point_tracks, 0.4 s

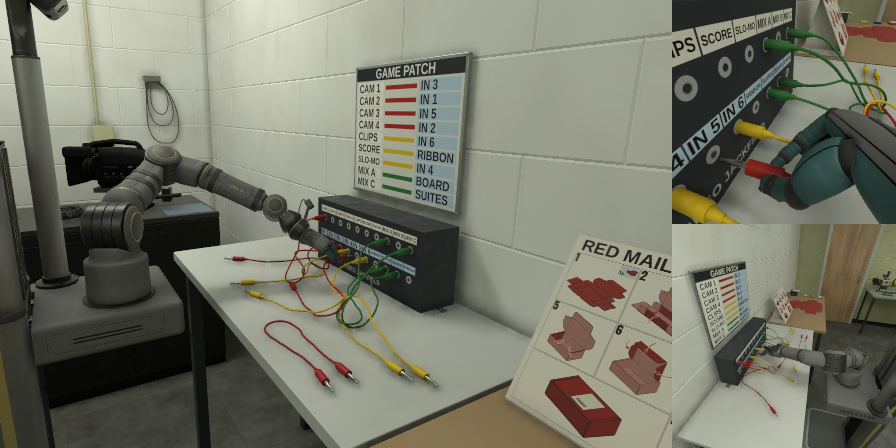R 2 93 1249, 55 62 55, 51 27 -82, 4, tips 14 26 104, 14 47 105, 5 38 53. Base. Camera 459, 1 -97 -24
0: (310.2, 230.2, 1.183)
1: (333.5, 255.7, 1.259)
2: (338.1, 258.6, 1.239)
3: (0.014, 0.026, 0.104)
4: (0.014, 0.047, 0.105)
5: (0.005, 0.038, 0.053)
base: (0.000, 0.000, 0.000)

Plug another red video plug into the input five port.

0: (311.1, 229.1, 1.189)
1: (335.1, 255.9, 1.259)
2: (338.5, 258.4, 1.242)
3: (0.017, 0.044, 0.098)
4: (0.017, 0.029, 0.096)
5: (0.005, 0.037, 0.053)
